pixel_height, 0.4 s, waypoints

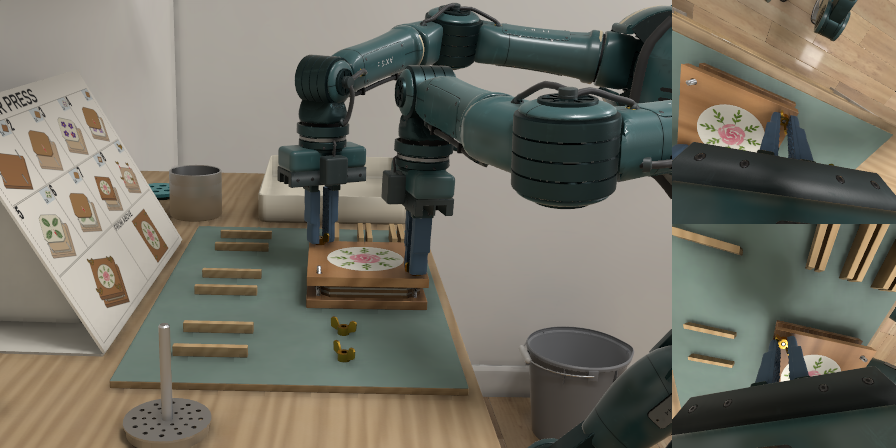R -13 325 1095, 0 100 0, 89 0 45, 12. L 106 325 979, -2 100 0, 21 0 -98, 12. Base. Camera 392, 1 27 96, 100 -2 0

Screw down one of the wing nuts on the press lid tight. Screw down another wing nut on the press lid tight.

R319233066500596499488 L415262067499609498488 B500500500
